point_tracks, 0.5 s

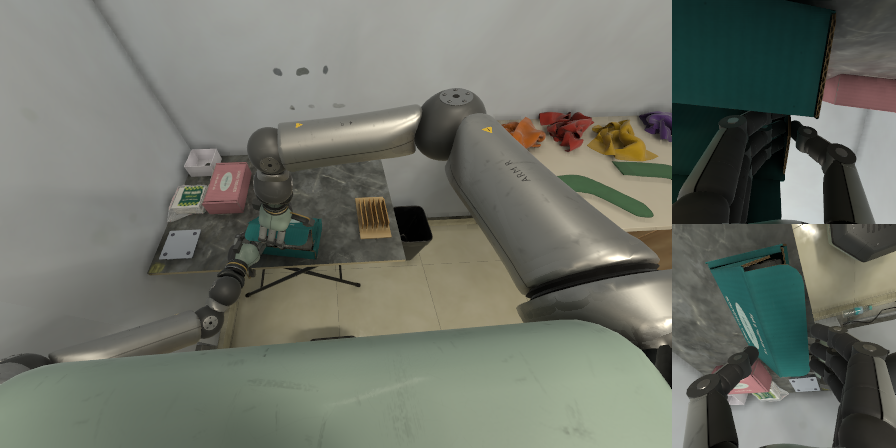R -166 12 650, -19 38 90, -22 88 -42, 59, tips 0 -39 145, 23 38 146, 0 38 146, -23 37 146. L -274 23 765, 8 -66 74, -100 -3 7, 0, tips 0 12 144, 23 -4 145, 0 -4 146, -23 -4 146. Camera 750, 0 -55 -84
0: (275.6, 208.8, 0.541)
1: (282.1, 215.2, 0.667)
2: (273.2, 239.5, 0.633)
3: (0.000, -0.039, 0.145)
4: (0.023, 0.038, 0.146)
5: (0.000, 0.038, 0.146)
6: (-0.023, 0.037, 0.146)
10: (241.1, 257.1, 0.676)
11: (251.9, 229.7, 0.766)
12: (257.6, 229.9, 0.764)
13: (0.000, 0.012, 0.144)
14: (0.023, -0.004, 0.145)
15: (0.000, -0.004, 0.146)
16: (-0.023, -0.004, 0.146)

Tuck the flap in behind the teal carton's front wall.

0: (255.3, 199.9, 0.570)
1: (271.4, 211.0, 0.695)
2: (264.6, 234.2, 0.657)
3: (0.000, -0.040, 0.145)
4: (0.023, 0.038, 0.147)
5: (0.000, 0.037, 0.147)
6: (-0.023, 0.038, 0.146)
10: (240.9, 257.3, 0.677)
11: (251.8, 230.2, 0.768)
12: (257.5, 230.4, 0.766)
13: (0.000, 0.000, 0.139)
14: (0.023, 0.001, 0.143)
15: (0.000, 0.003, 0.143)
16: (-0.023, 0.002, 0.143)
